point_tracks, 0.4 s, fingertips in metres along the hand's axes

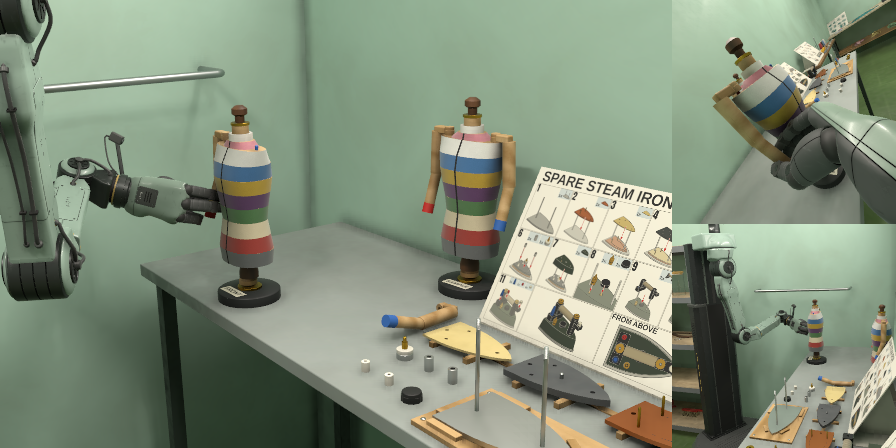R -248 -45 1718, 67 14 73, 71 20 -68, 14, tips 21 38 148, 31 72 150, 11 71 150, -14 51 67. Base. Camera 598, -2 -96 -27
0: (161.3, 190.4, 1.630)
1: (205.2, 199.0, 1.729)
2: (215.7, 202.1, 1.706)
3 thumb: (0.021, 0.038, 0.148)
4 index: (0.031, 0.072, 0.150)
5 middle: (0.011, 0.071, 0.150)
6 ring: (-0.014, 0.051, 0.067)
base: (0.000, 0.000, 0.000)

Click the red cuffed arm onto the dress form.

0: (161.6, 192.8, 1.631)
1: (207.5, 201.9, 1.726)
2: (213.7, 203.7, 1.712)
3 thumb: (0.024, 0.074, 0.132)
4 index: (0.028, 0.056, 0.143)
5 middle: (0.006, 0.053, 0.141)
6 ring: (-0.014, 0.051, 0.068)
